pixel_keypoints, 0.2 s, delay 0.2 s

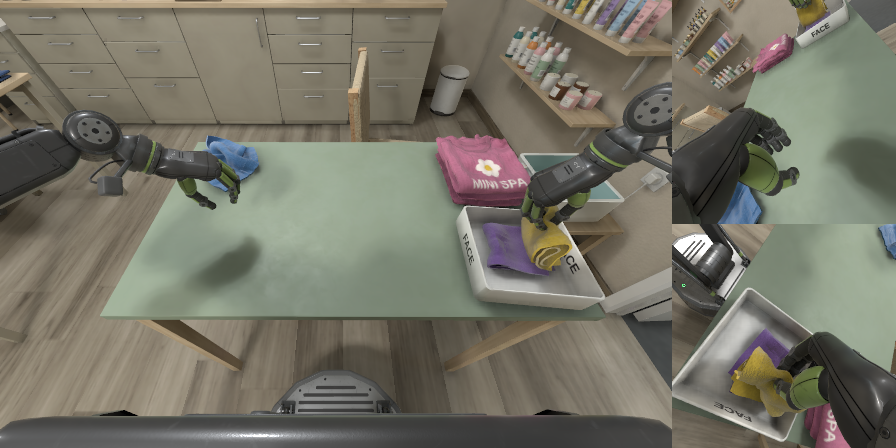R 425 -5 506, 41 61 68, -90 16 40, 3, tips 15 41 123, 21 60 126, 4 58 125, -12 52 122, -27 54 110. L -249 -51 557, 13 57 81, -92 37 -11, 31, tips 15 -24 124, 21 -70 125, 4 -70 125, -12 -71 122, -27 -72 109. Base. Head 0 52. Camera 523, 0 -62 -79

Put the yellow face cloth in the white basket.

R717436517706500524697501517t503522490i499483494m501492496r500500500l500500500 L353400500372471500398456501t500501500i500500500m500499500r500500500l500500500 B500500500
